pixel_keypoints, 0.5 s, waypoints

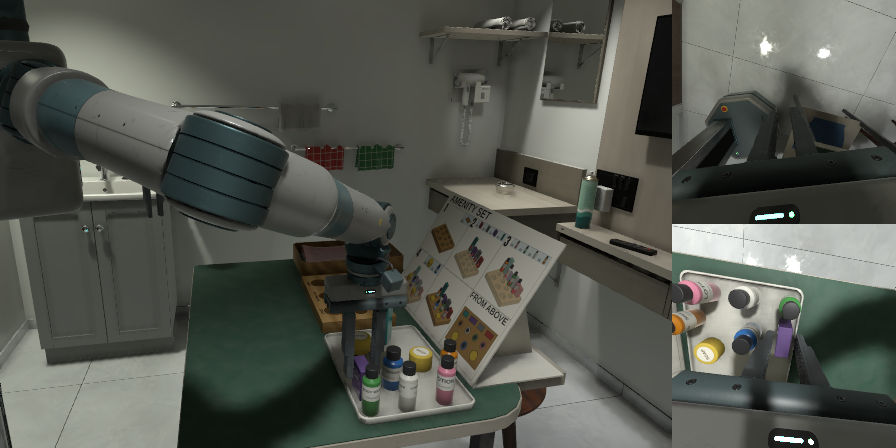R 44 246 837, -3 96 28, -97 4 -24, 36. L -547 -35 1472, -2 96 28, 79 -15 60, 22. Base. Camera 525, 2 -96 -28

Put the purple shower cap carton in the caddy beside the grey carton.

R528623501539715501511720502 L316423500326480500312483500 B500500500
